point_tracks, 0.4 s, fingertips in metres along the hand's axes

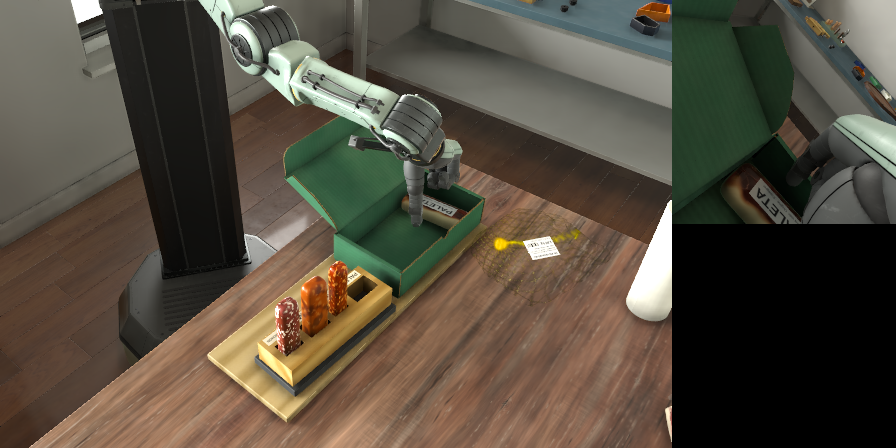R 165 -47 1202, 9 77 63, 42 -60 68, 63, tips 19 0 149, 19 113 150, 8 52 89, -14 49 79. Base. Camera 843, 0 -75 -67
0: (425.7, 141.3, 1.126)
1: (418.3, 210.9, 1.174)
2: (433.1, 184.4, 1.230)
3 thumb: (0.019, 0.000, 0.149)
4 index: (0.019, 0.113, 0.150)
5 middle: (0.008, 0.052, 0.089)
6 ring: (-0.014, 0.049, 0.079)
base: (0.000, 0.000, 0.000)

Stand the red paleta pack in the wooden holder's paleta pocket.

0: (424.4, 152.9, 1.141)
1: (416.8, 222.1, 1.186)
2: (432.4, 193.8, 1.246)
3 thumb: (0.019, -0.003, 0.149)
4 index: (0.019, 0.115, 0.150)
